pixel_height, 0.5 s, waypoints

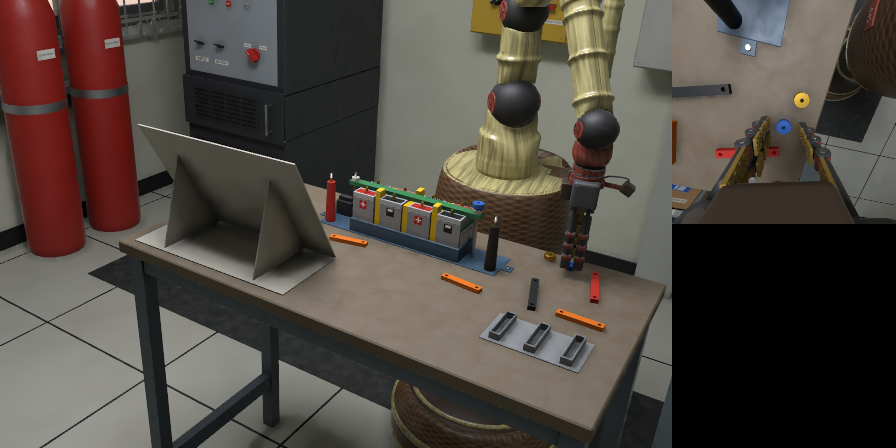R 523 675 1324, 0 100 0, 33 0 94, 45. Base. Camera 713, 1 42 91, 100 -2 0

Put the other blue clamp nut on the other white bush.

R571261020500500500500 B500500500
